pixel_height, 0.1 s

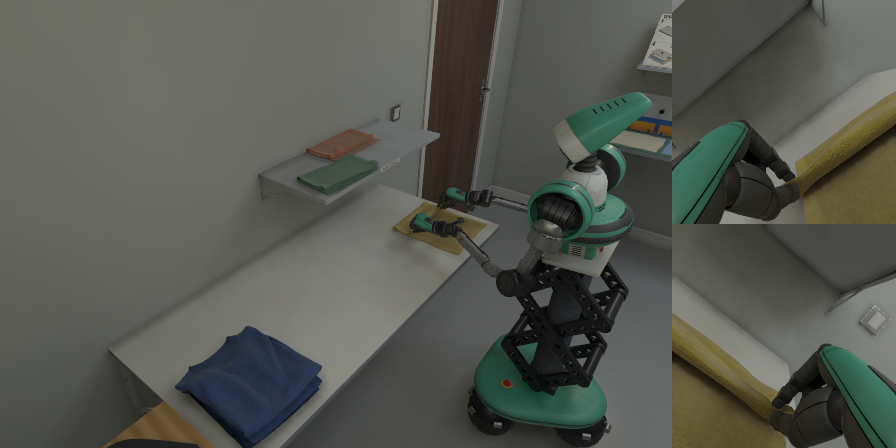R 471 1126 1962, -52 78 35, -66 -62 42, 0, tips 12 33 124, 17 48 125, 6 45 63, -10 43 56, -22 42 51. L 317 1123 1754, -44 78 45, 55 63 -55, 0, tips 16 -36 124, 17 -50 125, 6 -45 63, -10 -43 56, -22 -42 51. Base. Camera 1170, -1 53 85, 100 2 0

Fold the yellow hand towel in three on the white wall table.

R440205040500501499500t506526490i505474486m500500500r500500500l501500501 L414229043500500500501t502474489i505527486m500500500r500500500l500500500
